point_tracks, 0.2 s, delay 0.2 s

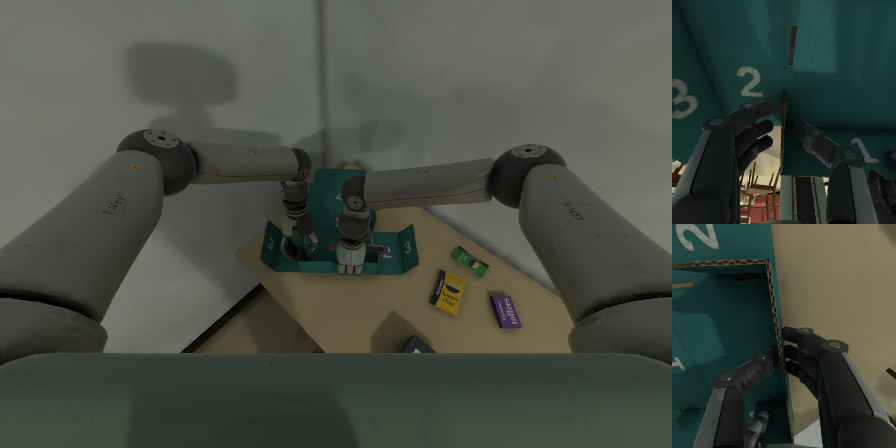R 40 128 769, -1 58 82, -6 82 -57, 0, tips 0 -9 142, 23 5 146, 0 5 146, -23 6 146. L -112 88 806, -1 79 61, 100 3 -3, 24, tips 0 21 145, 23 -20 147, 0 -20 146, -23 -20 146. Base. Head 0 57. Camera 774, 0 -54 -84
0: (350.4, 245.2, 0.670)
1: (348.3, 262.1, 0.774)
2: (348.1, 268.1, 0.763)
3: (0.000, -0.009, 0.142)
4: (0.023, 0.005, 0.146)
5: (0.000, 0.005, 0.146)
6: (-0.023, 0.006, 0.146)
10: (296.6, 220.6, 0.733)
11: (306.6, 251.0, 0.805)
12: (292.9, 250.5, 0.806)
13: (0.000, 0.021, 0.145)
14: (0.023, -0.020, 0.147)
15: (0.000, -0.020, 0.146)
16: (-0.023, -0.020, 0.146)
base: (0.000, 0.000, 0.000)
head: (0.000, 0.995)

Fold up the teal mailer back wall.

0: (350.5, 246.8, 0.680)
1: (348.6, 263.3, 0.784)
2: (348.4, 269.2, 0.773)
3: (0.000, 0.007, 0.134)
4: (0.023, -0.006, 0.141)
5: (0.000, -0.006, 0.141)
6: (-0.023, -0.005, 0.141)
10: (294.6, 205.0, 0.695)
11: (306.5, 237.5, 0.771)
12: (289.9, 236.8, 0.772)
13: (0.000, 0.025, 0.145)
14: (0.023, -0.023, 0.147)
15: (0.000, -0.024, 0.146)
16: (-0.023, -0.024, 0.146)
